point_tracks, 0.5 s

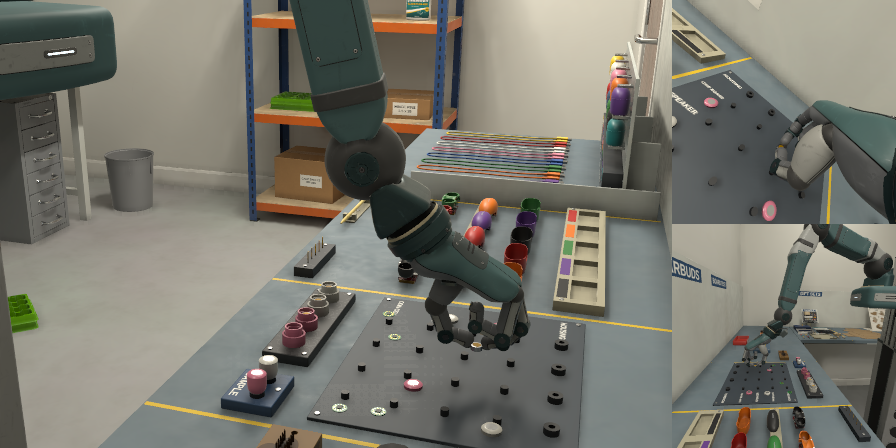R 146 131 832, 2 91 41, 97 8 -24, 1, tips 18 34 106, 19 56 108, 7 44 63. Camera 1227, 1 -95 -32
0: (483.4, 245.6, 0.783)
1: (467.2, 349.6, 0.835)
2: (487.6, 352.0, 0.830)
3: (0.018, 0.034, 0.106)
4: (0.019, 0.056, 0.108)
5: (0.007, 0.044, 0.063)

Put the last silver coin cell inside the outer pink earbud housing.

0: (364.8, 227.2, 0.819)
1: (355.3, 328.3, 0.870)
2: (373.7, 330.0, 0.866)
3: (0.018, 0.040, 0.104)
4: (0.020, 0.050, 0.105)
